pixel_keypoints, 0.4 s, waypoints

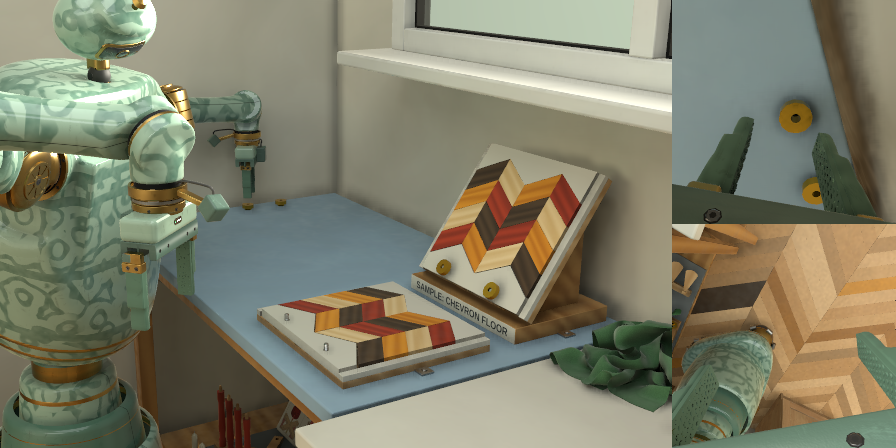R -212 96 1116, 0 96 29, -29 27 -92, 110. L -220 -84 2287, 1 96 28, 5 -28 96, 48. Base. Camera 628, 0 -96 -29

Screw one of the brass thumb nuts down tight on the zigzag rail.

R323475500 L410400509413464509411475509
